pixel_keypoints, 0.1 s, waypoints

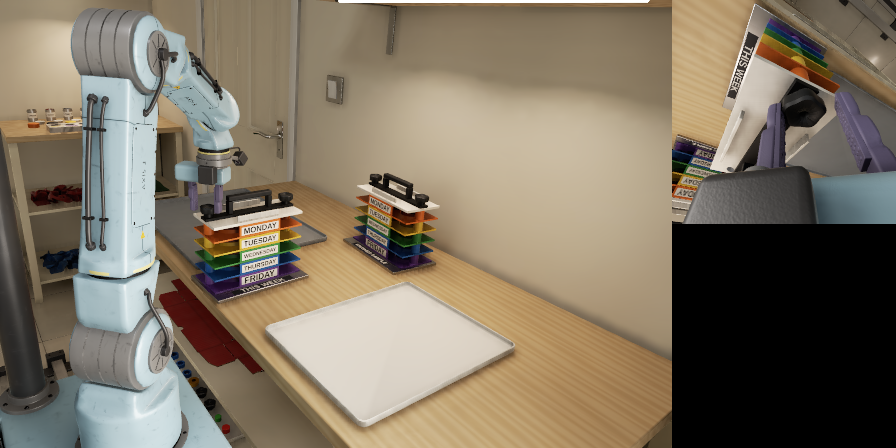R -249 -36 1044, -6 93 35, -98 -12 16, 41. Base. Camera 546, 6 -93 -36

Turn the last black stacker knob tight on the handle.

R378387500393475501366470500 B500500500
